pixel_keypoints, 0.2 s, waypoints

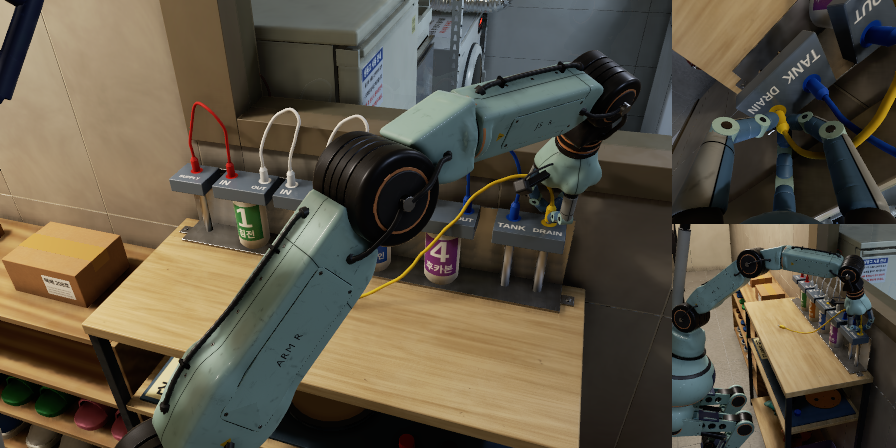R 347 -25 953, 6 58 81, -2 -81 58, 7, tips 0 -15 144, 8 6 145, -8 5 145. Base. Camera 718, -5 -82 -57

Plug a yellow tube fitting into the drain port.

R732403501717500491709454511t500532477i462476457m538478458 B500500500
